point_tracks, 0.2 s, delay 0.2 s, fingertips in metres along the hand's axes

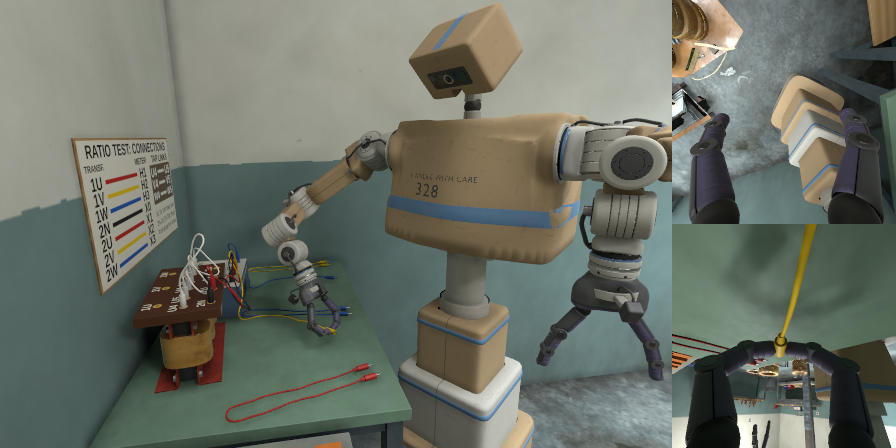R -8 285 961, 46 88 -11, 57 -19 80, 7, tips 0 -16 129, 0 8 130. L 401 214 562, 3 97 24, -96 -4 28, 126, tips 0 75 146, 0 -74 147. Base. Camera 531, -3 -97 -23
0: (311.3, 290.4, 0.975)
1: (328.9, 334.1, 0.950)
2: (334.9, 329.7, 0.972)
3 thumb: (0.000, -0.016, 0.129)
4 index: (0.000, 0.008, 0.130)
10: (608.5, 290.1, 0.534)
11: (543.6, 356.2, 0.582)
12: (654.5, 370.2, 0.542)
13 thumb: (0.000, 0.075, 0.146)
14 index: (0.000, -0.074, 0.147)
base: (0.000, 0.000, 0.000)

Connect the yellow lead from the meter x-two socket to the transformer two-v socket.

0: (297.1, 260.2, 0.969)
1: (309.7, 305.0, 0.939)
2: (313.8, 303.4, 0.957)
3 thumb: (0.000, -0.004, 0.122)
4 index: (0.000, -0.008, 0.119)
10: (608.5, 289.9, 0.534)
11: (543.6, 356.1, 0.583)
12: (654.4, 370.0, 0.542)
